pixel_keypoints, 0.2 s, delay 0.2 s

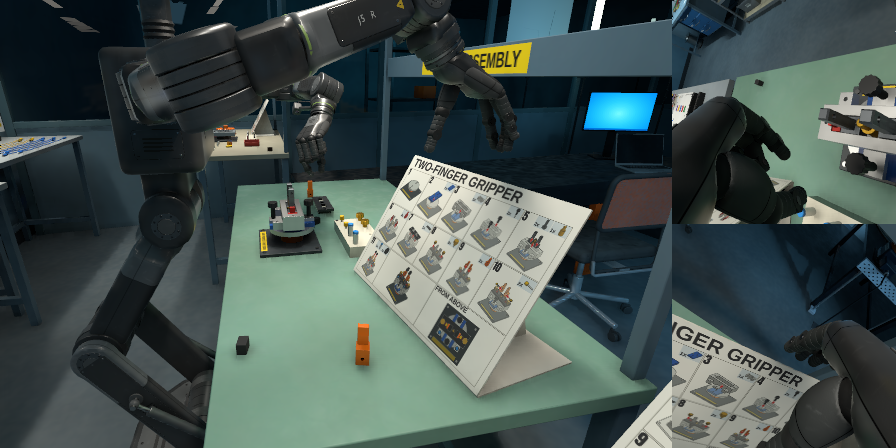R 207 -129 625, 0 94 35, 98 -7 19, 96, tips 15 -12 123, 21 106 124, 4 106 125, -13 107 122, -28 104 102. L -53 -141 1004, 21 95 21, 55 -30 78, 16, tips 15 -25 124, 15 -69 126, 6 -44 72, -10 -41 64, -22 -40 58. Base. Camera 429, 0 -94 -35

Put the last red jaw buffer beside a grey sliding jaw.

R635259500593381500658377500t500500500 L494356535506418554506424543t500500500i500500500m500500501r500500501l500500501 B500500500
